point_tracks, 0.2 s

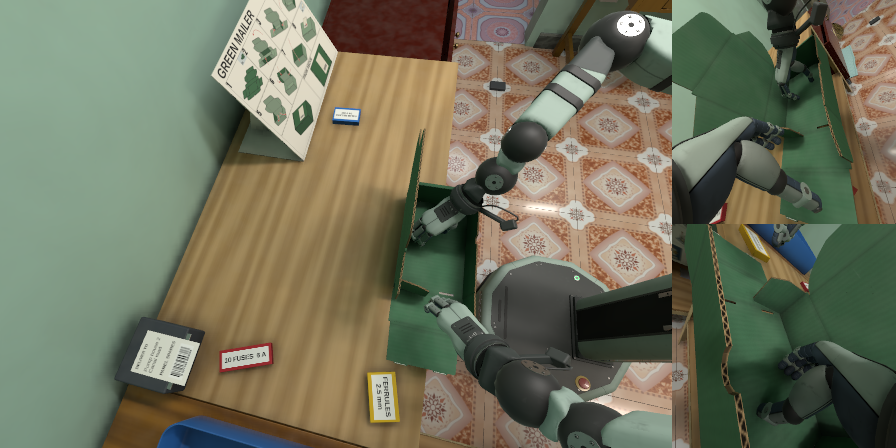R 223 29 730, 6 40 91, -92 37 -10, 49, tips 11 6 104, 17 67 105, 3 68 105, -11 71 103. L 210 186 574, 7 40 91, 42 82 -39, 81, tips 13 10 103, 18 -89 104, 4 -83 106, -10 -83 103. Base. Camera 1510, -7 -40 -92
0: (444.6, 213.1, 0.620)
1: (444.8, 230.0, 0.733)
2: (418.0, 241.2, 0.726)
3: (0.011, 0.006, 0.104)
4: (0.017, 0.067, 0.105)
5: (0.003, 0.068, 0.105)
6: (-0.011, 0.071, 0.103)
10: (472.1, 316.7, 0.464)
11: (467.1, 352.3, 0.554)
12: (435.6, 300.1, 0.593)
13: (0.013, 0.010, 0.103)
14: (0.018, -0.089, 0.104)
15: (0.004, -0.083, 0.106)
16: (-0.010, -0.083, 0.103)
base: (0.000, 0.000, 0.000)

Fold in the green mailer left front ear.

0: (443.6, 215.5, 0.634)
1: (443.9, 231.5, 0.747)
2: (418.2, 242.5, 0.740)
3: (0.013, 0.010, 0.105)
4: (0.017, 0.070, 0.105)
5: (0.003, 0.070, 0.105)
6: (-0.011, 0.072, 0.103)
10: (470.8, 316.6, 0.465)
11: (466.2, 352.2, 0.555)
12: (434.8, 300.0, 0.595)
13: (0.013, 0.010, 0.104)
15: (0.003, -0.090, 0.105)
16: (-0.010, -0.090, 0.102)
